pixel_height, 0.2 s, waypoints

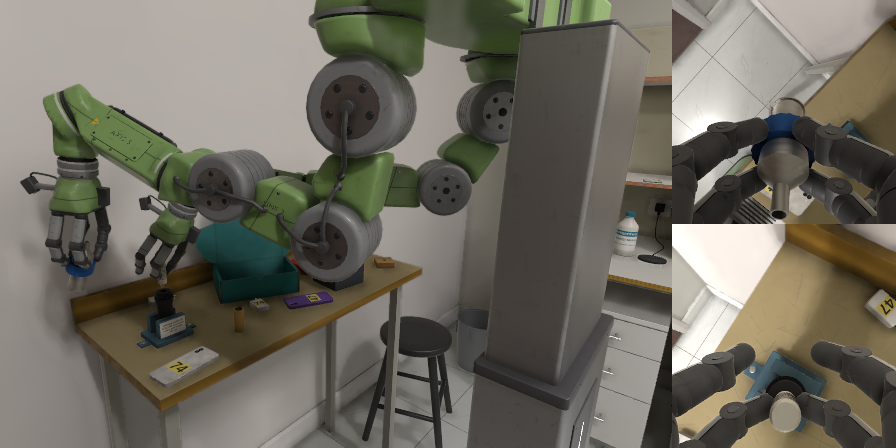R -389 332 863, -48 87 8, 17 0 98, 35, tips 18 -26 146, 18 25 147, -18 14 143, -18 -13 143. L -454 256 718, -14 99 5, -2 -5 100, 14, tips 21 12 144, 18 -18 146, -18 -18 146, -18 17 146. Base. Camera 492, 0 25 97, 100 -2 0

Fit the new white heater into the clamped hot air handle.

R154268159t500500500i500500500m500483492r500517492 L080256236500500500486t497471482i500546468m500544469r500456470 B500500500
